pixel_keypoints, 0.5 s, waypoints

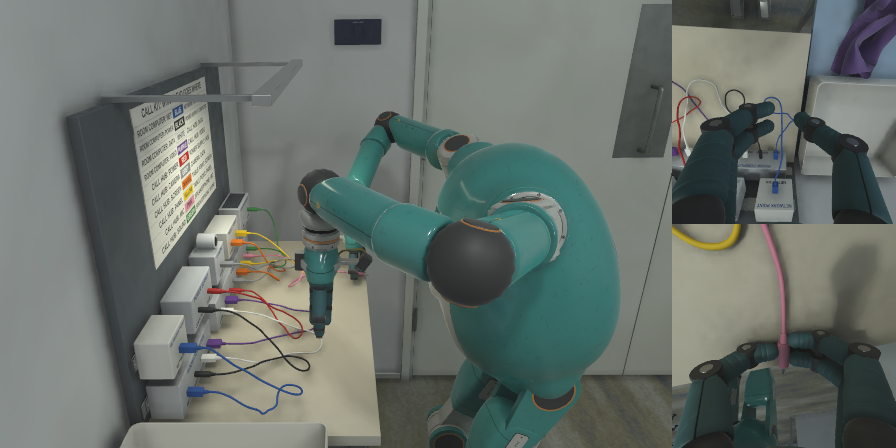R 59 147 1449, 6 93 36, 21 -37 90, 8, tips 0 -14 129, 12 12 130, -12 12 131. L -27 168 874, -3 93 37, -1 37 -93, 21, tips 0 20 145, 12 -18 146, -12 -18 147. Base. Camera 682, -1 -93 -38

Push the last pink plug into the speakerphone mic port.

R517519500519579503520574498t500519485i500485490m500482489 L484551500483656497484634502t500500500i500500500m500500500 B500500500
